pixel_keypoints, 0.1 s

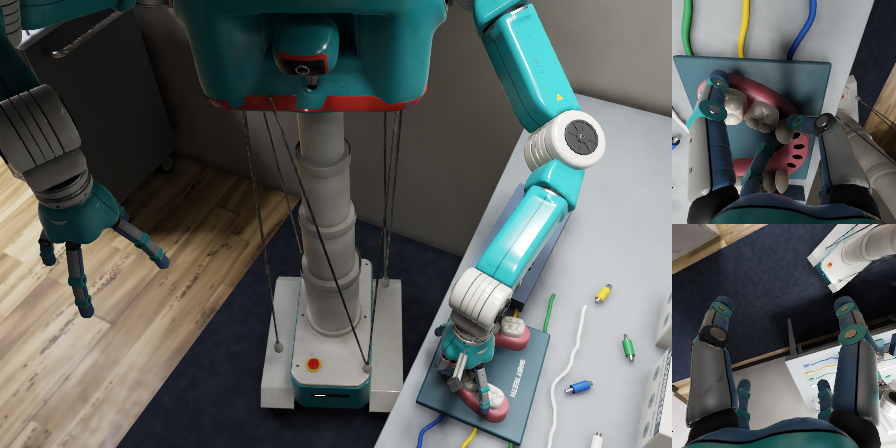R -289 45 740, 3 64 76, 100 2 -6, 126, tips 0 -73 123, 72 0 123, 0 72 123, -72 0 123. L 212 245 1002, 3 65 76, -93 30 -22, 14, tips 0 14 122, 76 0 122, 0 -14 122, -76 0 122. Base. Camera 988, -3 -65 -76

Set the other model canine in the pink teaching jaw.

R234454500m500500500 L633659501612720500633707501t500504500i500500500m500496500r500500499 B500500500
